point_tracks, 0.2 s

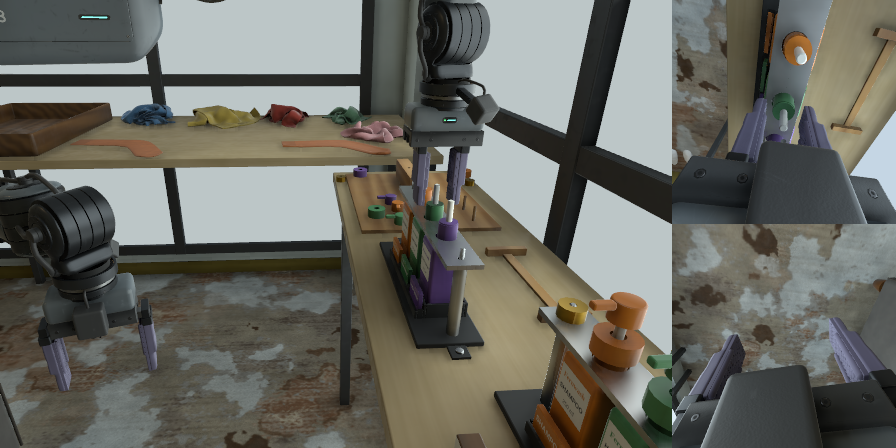R -300 188 596, -1 92 40, -93 14 -34, 94. L 140 -42 632, 0 91 40, 100 -3 7, 38. Base. Camera 1163, 1 -92 -40
0: (88.7, 287.5, 0.548)
1: (153.9, 355.2, 0.615)
2: (58.8, 376.6, 0.577)
10: (443.9, 105.7, 0.584)
11: (455.2, 192.5, 0.634)
12: (414.9, 193.5, 0.630)
base: (0.000, 0.000, 0.000)

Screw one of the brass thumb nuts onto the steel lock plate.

0: (88.6, 287.3, 0.548)
1: (153.8, 355.0, 0.615)
2: (58.7, 376.4, 0.576)
10: (444.4, 101.0, 0.581)
11: (455.7, 188.5, 0.632)
12: (415.3, 189.4, 0.628)
